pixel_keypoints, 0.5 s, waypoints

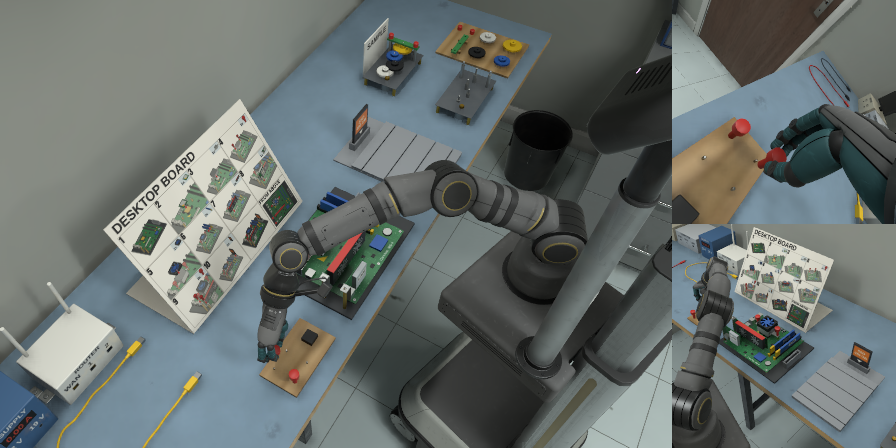R -118 244 1177, 0 61 79, -42 72 -55, 14, tips 13 26 104, 20 51 106, 5 53 105. Base. Camera 1157, 0 -61 -79

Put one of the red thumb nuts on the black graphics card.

R473537517473583513477595519t501514496i499494498m500494498 B500500500
